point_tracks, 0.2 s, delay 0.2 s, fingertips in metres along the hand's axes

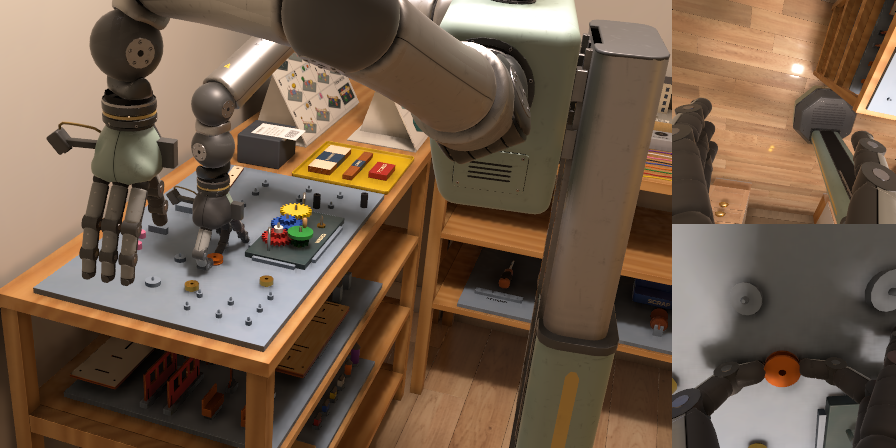R -230 70 1660, -6 89 45, 31 -42 86, 27, tips 0 -25 128, 23 96 135, 0 20 130, -23 97 135. L -238 19 1040, -6 90 43, 21 -41 89, 126, tips 0 76 145, 23 -74 147, 0 -74 147, -23 -74 147. Base. Camera 806, 6 -90 -43
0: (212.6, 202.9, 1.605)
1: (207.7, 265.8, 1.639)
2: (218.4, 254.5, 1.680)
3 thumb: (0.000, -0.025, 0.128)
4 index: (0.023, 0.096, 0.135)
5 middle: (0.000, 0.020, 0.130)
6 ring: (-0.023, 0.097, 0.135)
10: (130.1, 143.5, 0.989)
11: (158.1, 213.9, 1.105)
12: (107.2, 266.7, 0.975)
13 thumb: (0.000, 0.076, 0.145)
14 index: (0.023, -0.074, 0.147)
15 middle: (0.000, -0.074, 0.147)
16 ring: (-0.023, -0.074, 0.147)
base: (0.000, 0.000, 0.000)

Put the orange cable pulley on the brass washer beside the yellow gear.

0: (212.4, 200.6, 1.603)
1: (209.1, 261.9, 1.643)
2: (216.3, 254.4, 1.670)
3 thumb: (0.000, -0.019, 0.126)
4 index: (0.023, 0.090, 0.140)
5 middle: (0.000, 0.012, 0.127)
6 ring: (-0.023, 0.090, 0.140)
10: (129.6, 143.7, 0.989)
11: (157.8, 214.1, 1.105)
12: (106.8, 266.8, 0.976)
